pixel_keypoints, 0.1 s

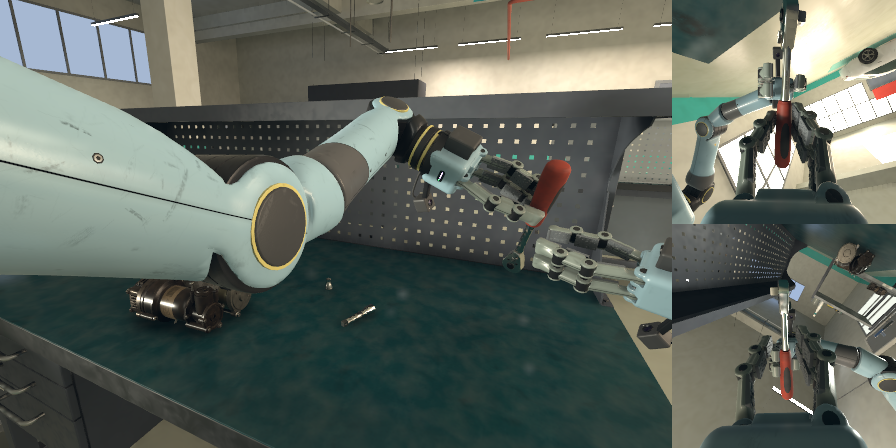R 281 26 449, -70 -30 64, -67 57 -47, 32. L 254 -19 430, 79 53 -29, 60 -61 52, 19. Head 26 16. Camera 367, 0 -96 -27

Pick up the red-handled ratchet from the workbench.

R802574538699504533682537537 L616408499702469488697483510
